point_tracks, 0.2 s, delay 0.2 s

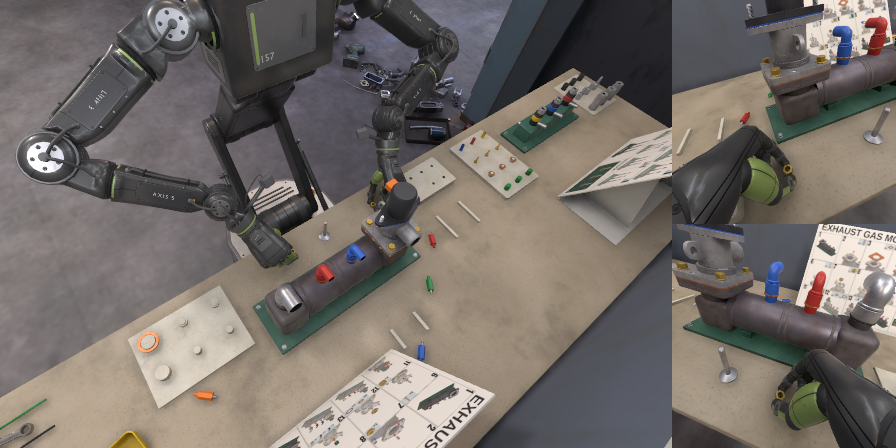R -110 69 900, 30 26 92, 59 71 -39, 2, tips 16 34 124, 16 59 125, 7 44 65, -10 42 57, -22 41 52. L 104 -56 992, -41 68 61, -58 -71 40, 3, tips 16 -35 124, 16 -61 125, 7 -45 65, -9 -42 58, -22 -41 52. Base. Camera 821, 6 -53 -85
0: (267.5, 240.4, 0.790)
1: (288.0, 247.5, 0.904)
2: (292.9, 254.2, 0.895)
3: (0.016, 0.034, 0.124)
4: (0.016, 0.059, 0.125)
5: (0.007, 0.044, 0.065)
6: (-0.010, 0.042, 0.057)
7: (-0.022, 0.041, 0.052)
10: (395.3, 168.7, 0.919)
11: (370.4, 199.7, 0.997)
12: (375.6, 205.5, 0.987)
13: (0.016, -0.035, 0.124)
14: (0.016, -0.061, 0.125)
15: (0.007, -0.045, 0.065)
16: (-0.009, -0.042, 0.058)
17: (-0.022, -0.041, 0.052)
base: (0.000, 0.000, 0.000)

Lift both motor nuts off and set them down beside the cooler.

0: (267.5, 240.9, 0.792)
1: (287.2, 247.1, 0.907)
2: (293.3, 255.6, 0.896)
3: (0.016, 0.030, 0.124)
4: (0.016, 0.063, 0.125)
5: (0.006, 0.044, 0.065)
6: (-0.010, 0.043, 0.057)
7: (-0.021, 0.041, 0.052)
10: (395.1, 168.9, 0.920)
11: (369.7, 199.4, 0.998)
12: (376.0, 206.3, 0.987)
13: (0.016, -0.032, 0.124)
14: (0.016, -0.063, 0.125)
16: (-0.010, -0.041, 0.058)
17: (-0.021, -0.041, 0.052)
